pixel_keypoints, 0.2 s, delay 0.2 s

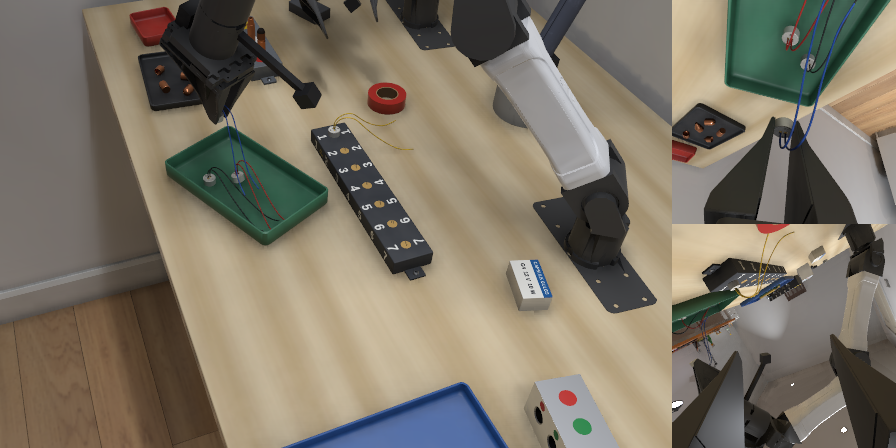R 21 -301 1091, 24 86 -46, 95 -30 -7, 75. L -148 -142 932, -38 49 79, -58 54 -61, 16. Camera 1450, 4 -71 -70

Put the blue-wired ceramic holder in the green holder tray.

R494128500 L395305565367398563384382558
